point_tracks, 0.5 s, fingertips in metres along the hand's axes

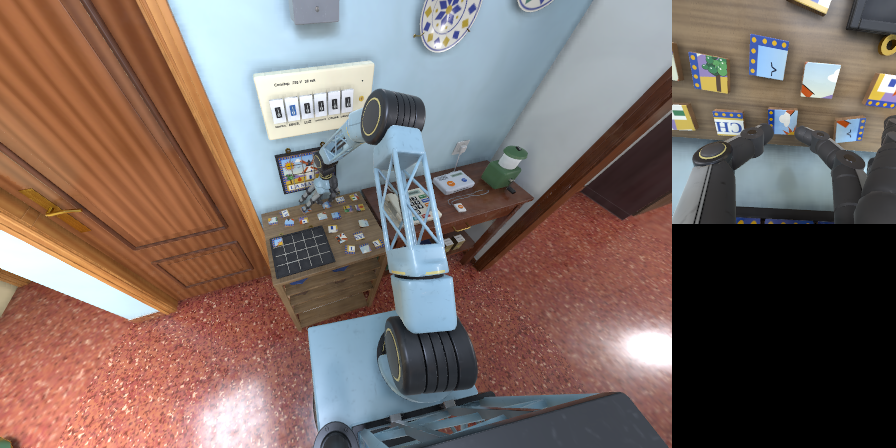R -54 -125 1181, -4 55 83, -93 28 -23, 28, tips 0 -26 176, 30 125 157, 0 25 178, -30 125 157. Camera 893, 0 -62 -78
0: (324.9, 183.4, 1.081)
1: (329.1, 198.1, 1.187)
2: (320.6, 200.4, 1.176)
3 thumb: (0.000, -0.026, 0.176)
4 index: (0.030, 0.125, 0.157)
5 middle: (0.000, 0.025, 0.178)
6 ring: (-0.030, 0.125, 0.157)

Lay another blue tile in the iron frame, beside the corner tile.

0: (324.8, 186.1, 1.098)
1: (327.6, 201.2, 1.200)
2: (322.2, 202.7, 1.193)
3 thumb: (0.000, -0.021, 0.176)
4 index: (0.030, 0.124, 0.157)
5 middle: (0.000, 0.020, 0.178)
6 ring: (-0.030, 0.124, 0.157)
